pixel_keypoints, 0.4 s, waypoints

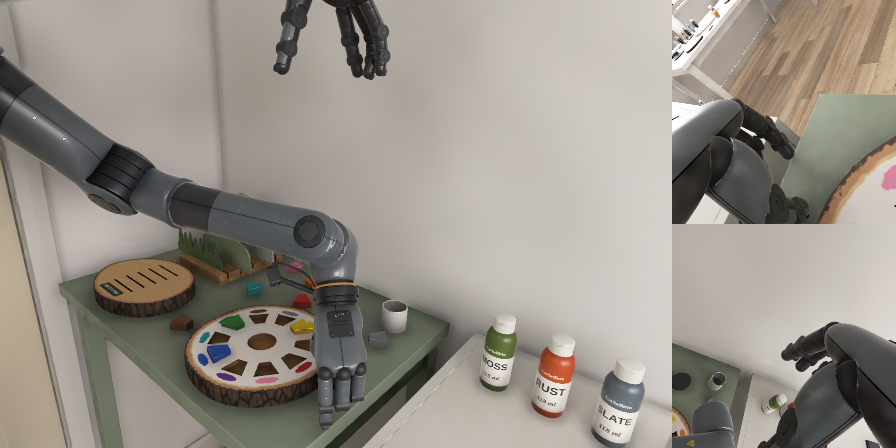R -13 -198 529, -3 94 33, 83 -16 53, 96, tips 17 -13 122, 29 106 123, 6 107 125, -18 107 121. L -10 252 596, -4 94 33, -18 -33 93, 25, tips 17 -18 124, 26 -74 125, 6 -44 75, -13 -40 66. Camera 453, 3 -94 -33

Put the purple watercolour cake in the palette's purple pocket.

R491118500t500500500 L511637543504729539510760542t500500500i499500500m500500499r500500500
